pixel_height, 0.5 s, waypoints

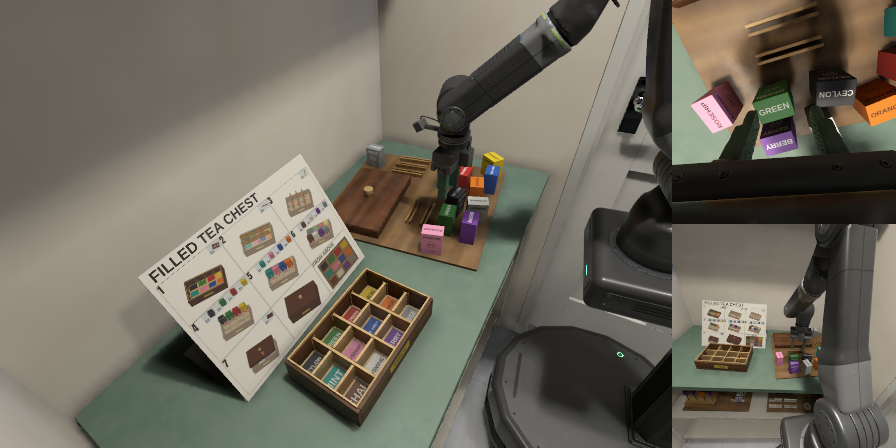R 216 538 746, 0 100 0, 61 0 79, 52. Base. Camera 667, -7 64 77, 99 11 0

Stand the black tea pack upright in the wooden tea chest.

R456181104500501500500 B500499500
